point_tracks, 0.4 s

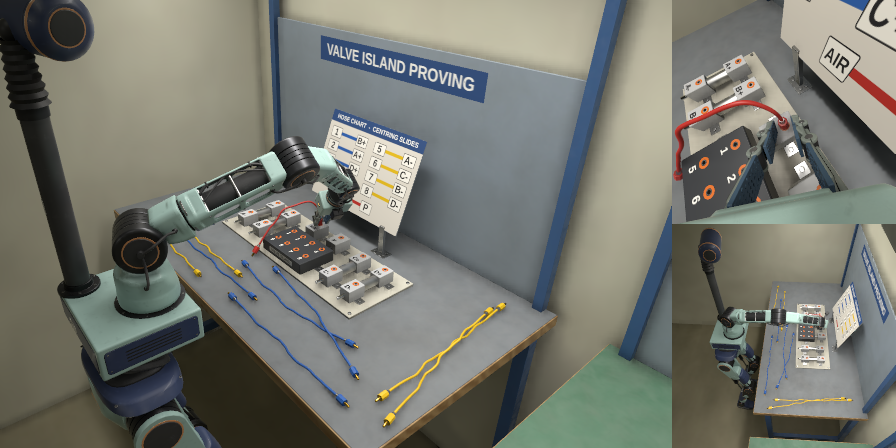R -47 -15 1739, -26 35 90, 93 -17 33, 27. Base. Camera 899, 2 -88 -48
0: (330.0, 204.6, 1.631)
1: (314.1, 219.7, 1.732)
2: (327.5, 217.3, 1.747)
base: (0.000, 0.000, 0.000)

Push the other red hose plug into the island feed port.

0: (330.4, 204.5, 1.627)
1: (314.0, 219.7, 1.727)
2: (328.2, 217.1, 1.743)
